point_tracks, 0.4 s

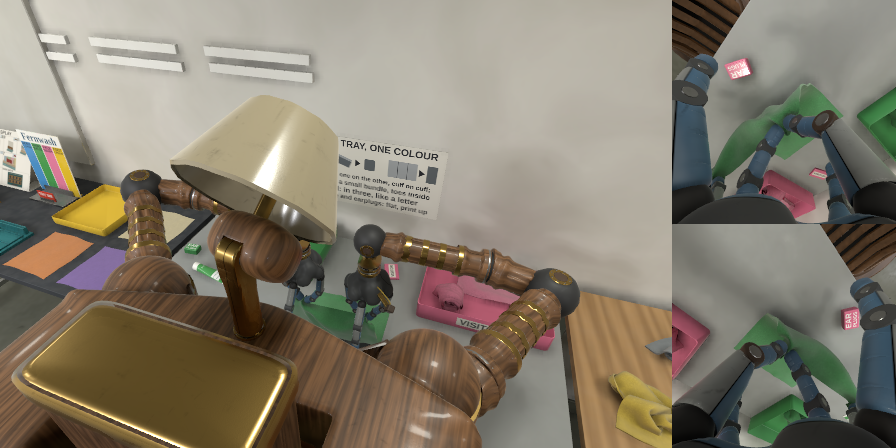R 91 261 1133, 3 78 63, -94 -20 28, 1, tips 0 -7 180, 116 0 177, 0 14 180, -116 0 177. L -95 221 1187, 2 78 62, -94 -20 28, 3, tips 0 12 177, 115 0 177, 3 -10 177, -116 0 177. Base. Camera 1908, -1 -80 -60
0: (367.4, 285.0, 1.058)
1: (369.9, 314.1, 1.130)
2: (362.8, 312.2, 1.136)
3: (0.000, -0.007, 0.180)
4: (0.116, 0.000, 0.177)
5: (0.000, 0.014, 0.180)
6: (-0.116, 0.000, 0.177)
10: (300.8, 267.8, 1.112)
11: (300.3, 295.0, 1.190)
12: (307.1, 296.9, 1.184)
13: (0.000, 0.012, 0.177)
14: (0.115, 0.000, 0.177)
15: (0.003, -0.010, 0.177)
16: (-0.116, 0.000, 0.177)
base: (0.000, 0.000, 0.000)

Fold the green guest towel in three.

0: (365.1, 298.9, 1.066)
1: (367.1, 327.6, 1.136)
2: (360.5, 325.7, 1.142)
3: (0.000, 0.011, 0.168)
5: (0.000, -0.012, 0.163)
10: (298.9, 281.3, 1.119)
11: (298.6, 308.0, 1.195)
12: (304.5, 309.8, 1.190)
13: (0.000, -0.001, 0.169)
14: (0.116, 0.000, 0.177)
15: (0.000, 0.009, 0.164)
